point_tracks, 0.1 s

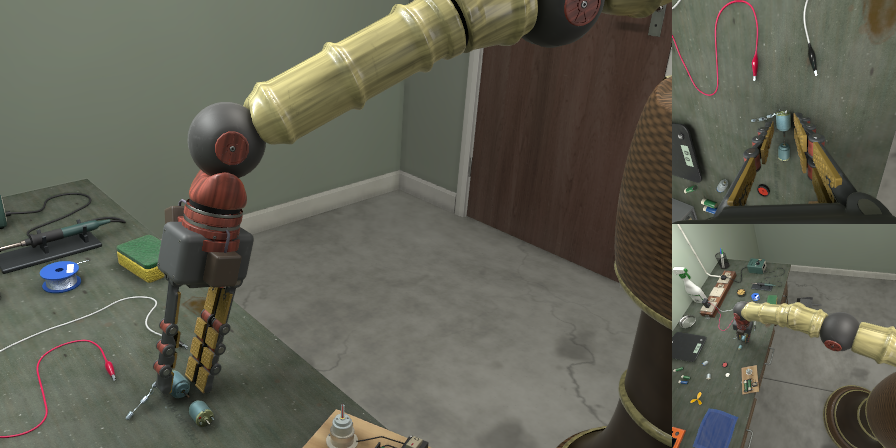R -178 173 784, -22 94 25, 74 0 68, 33. Camera 1306, 1 -90 -43
0: (200.6, 275.8, 0.754)
1: (162.2, 373.9, 0.766)
2: (202.4, 367.0, 0.802)

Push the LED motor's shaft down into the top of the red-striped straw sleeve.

0: (198.9, 281.1, 0.755)
1: (160.3, 378.9, 0.767)
2: (200.5, 372.0, 0.803)
